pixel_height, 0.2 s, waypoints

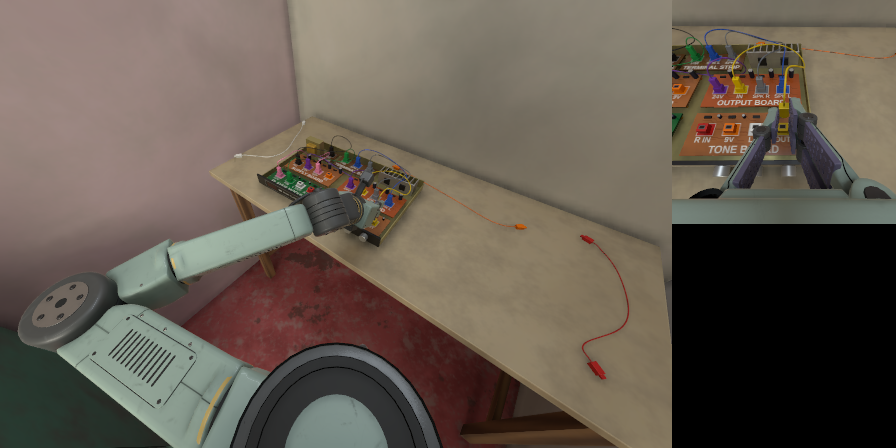R 99 449 461, 48 58 66, 80 1 -59, 12. Base. Camera 547, 0 75 67, 100 0 0

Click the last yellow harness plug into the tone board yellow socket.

R372210082500500500488 B501500500
